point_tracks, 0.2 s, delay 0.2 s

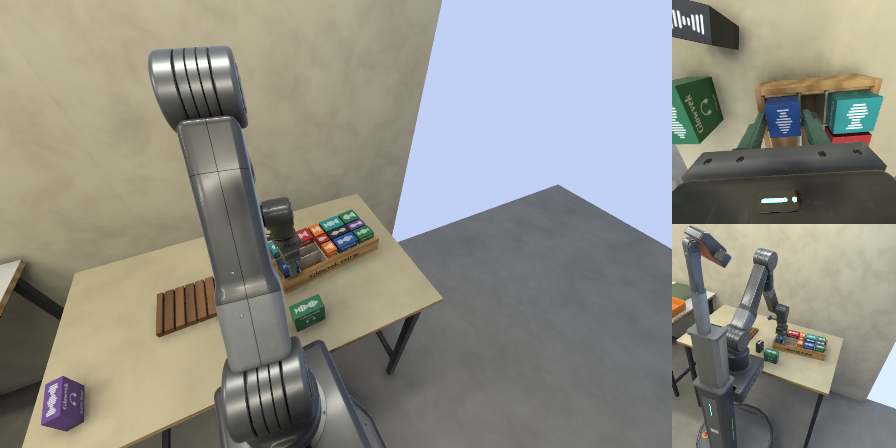R -148 131 850, 0 71 70, -51 -60 61, 52. Base. Camera 769, 0 -72 -70
0: (283.2, 239.0, 0.766)
1: (293.2, 272.5, 0.828)
2: (283.9, 256.8, 0.873)
base: (0.000, 0.000, 0.000)

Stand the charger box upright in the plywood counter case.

0: (286.5, 239.3, 0.702)
1: (297.7, 277.6, 0.759)
2: (286.1, 256.7, 0.813)
